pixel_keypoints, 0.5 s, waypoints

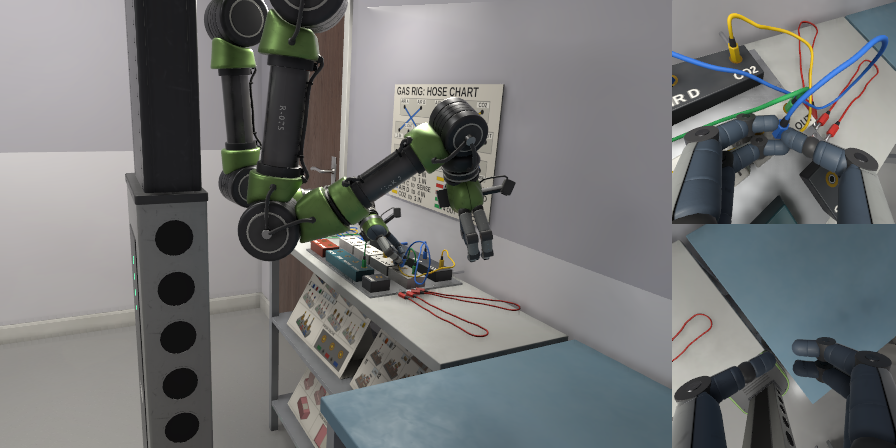R 246 62 901, 21 98 1, -8 2 -100, 16, tips 0 -17 130, 12 16 131, -12 16 130. L 174 103 1371, 60 79 -14, -27 3 -96, 0, tips 0 6 128, 12 -13 133, -12 -1 128. Base. Camera 1334, 3 -97 -24

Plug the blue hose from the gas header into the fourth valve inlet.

R626451500638551503642554497t500499500i500500500m500500500 L540500502567555502568553502t500492495i500512494m500502499 B500500500
